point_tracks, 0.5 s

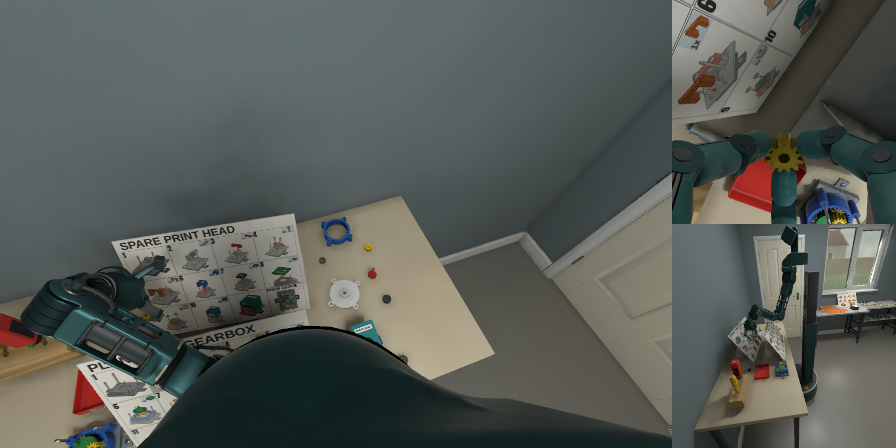R -420 199 662, -1 58 81, 27 78 -56, 21, tips 0 -19 152, 16 9 151, -16 9 152. Base. Camera 856, 0 -57 -82
0: (112.4, 291.7, 0.565)
1: (145.5, 304.7, 0.674)
2: (143.9, 322.2, 0.651)
3: (0.000, -0.019, 0.152)
4: (0.016, 0.009, 0.151)
5: (-0.016, 0.009, 0.152)
base: (0.000, 0.000, 0.000)

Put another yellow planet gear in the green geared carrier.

0: (33.5, 322.3, 0.524)
1: (79.9, 335.0, 0.628)
2: (80.6, 346.5, 0.615)
3: (0.000, -0.008, 0.147)
4: (0.003, 0.002, 0.145)
5: (-0.002, 0.001, 0.144)
